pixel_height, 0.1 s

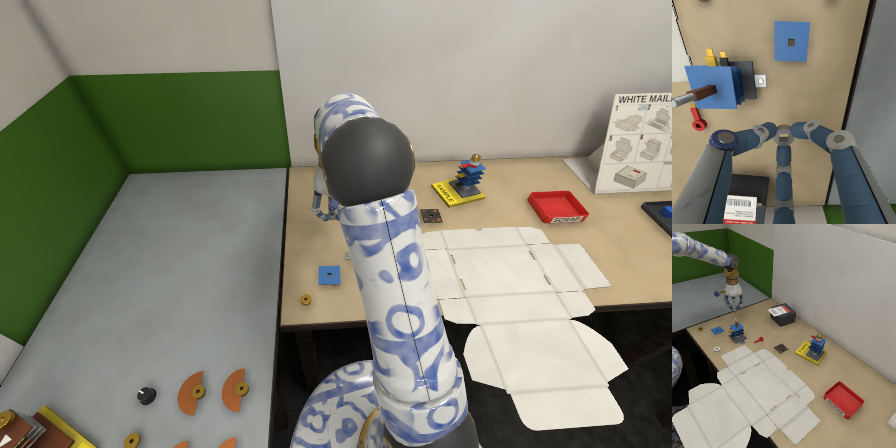R -10 570 567, -1 100 0, -89 -1 45, 20, tips 0 -18 147, 15 9 147, -16 9 146. Base. Head -15 47. Camera 690, 0 73 68, 100 0 0

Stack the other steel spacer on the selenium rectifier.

R348209149499502499485t500505498i493496497m507496497 B500500500
